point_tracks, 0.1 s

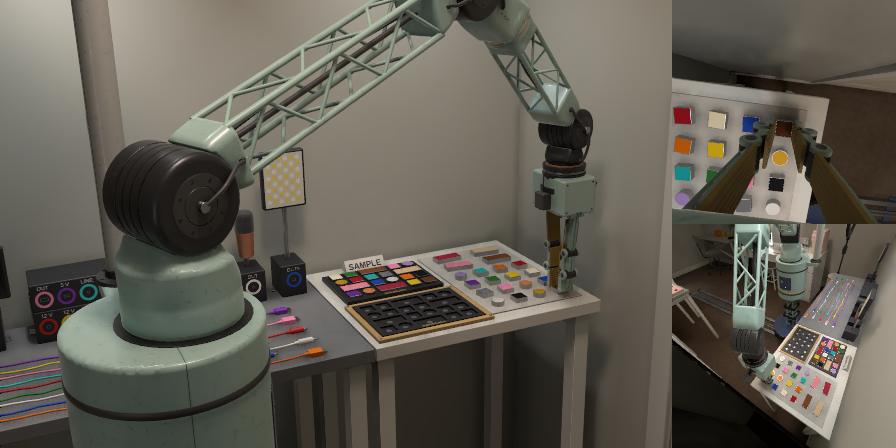R 492 119 1966, 4 95 32, 35 28 -89, 27. Base. Camera 795, -4 -95 -32
0: (560.9, 225.7, 1.928)
1: (552.9, 273.9, 1.987)
2: (565.3, 281.1, 1.945)
base: (0.000, 0.000, 0.000)

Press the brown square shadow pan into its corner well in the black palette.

0: (560.9, 225.7, 1.928)
1: (554.1, 274.6, 1.983)
2: (564.1, 280.4, 1.949)
